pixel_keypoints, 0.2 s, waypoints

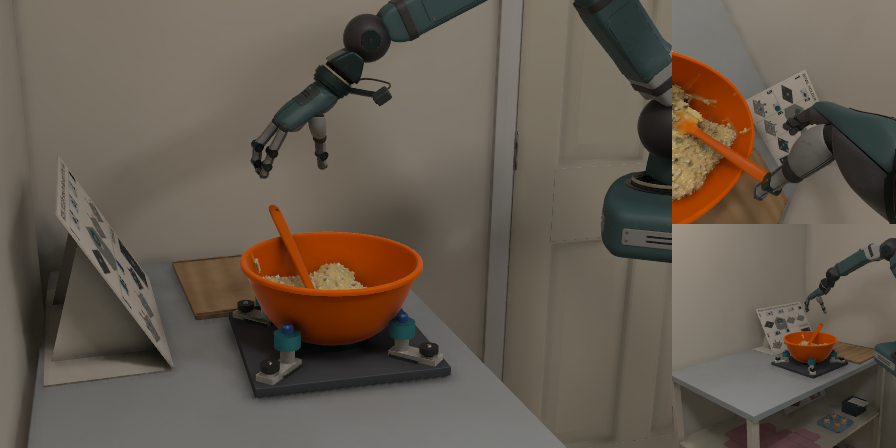R -70 -95 1448, -13 85 51, -88 14 -45, 93, tips 15 -7 125, 21 100 126, 4 101 126. Base. Camera 606, 0 -96 -28

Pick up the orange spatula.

R456308515480400516416411515t501495498i500505499m500506500 B500500500
